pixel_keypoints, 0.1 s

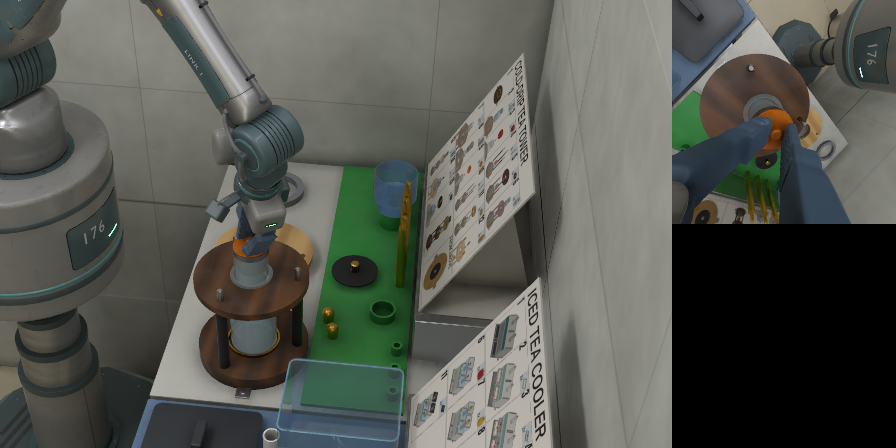R -135 16 1517, -17 51 84, -36 -83 43, 17. Base. Camera 1213, 2 -78 -63

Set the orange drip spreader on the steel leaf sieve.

R420448499416527499407493500 B500500500
